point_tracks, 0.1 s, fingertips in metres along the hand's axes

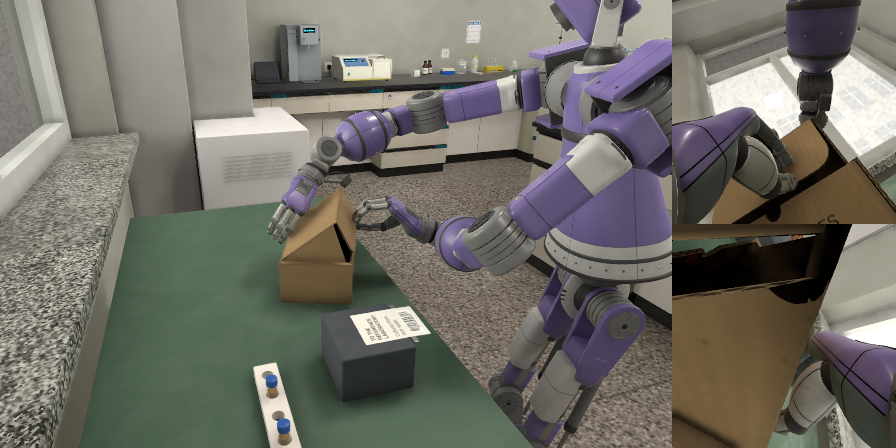R -124 21 1152, -50 79 36, -15 33 -93, 43, tips 16 17 125, 21 75 125, 4 75 125, -13 75 121. L 56 -7 1127, -94 29 16, 33 88 36, 11, tips 15 -34 124, 21 -61 125, 4 -60 125, -13 -61 122. Base. Camera 1455, -1 -92 -39
0: (306.8, 190.9, 1.109)
1: (286.0, 227.4, 1.182)
2: (279.5, 236.5, 1.123)
3 thumb: (0.016, 0.017, 0.125)
4 index: (0.021, 0.075, 0.125)
5 middle: (0.004, 0.075, 0.125)
6 ring: (-0.013, 0.075, 0.121)
10: (408.9, 205.0, 1.108)
11: (361.1, 225.8, 1.133)
12: (357.0, 214.2, 1.122)
13 thumb: (0.015, -0.034, 0.124)
14 index: (0.021, -0.061, 0.125)
15 middle: (0.004, -0.060, 0.125)
16 ring: (-0.013, -0.061, 0.122)
base: (0.000, 0.000, 0.000)

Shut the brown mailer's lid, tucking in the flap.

0: (306.9, 191.1, 1.110)
1: (286.1, 227.6, 1.181)
2: (279.7, 236.6, 1.124)
3 thumb: (0.019, 0.019, 0.125)
4 index: (0.021, 0.075, 0.126)
10: (401.2, 198.7, 1.102)
11: (355.3, 223.2, 1.130)
12: (350.3, 212.4, 1.120)
13 thumb: (0.017, -0.036, 0.124)
14 index: (0.021, -0.061, 0.126)
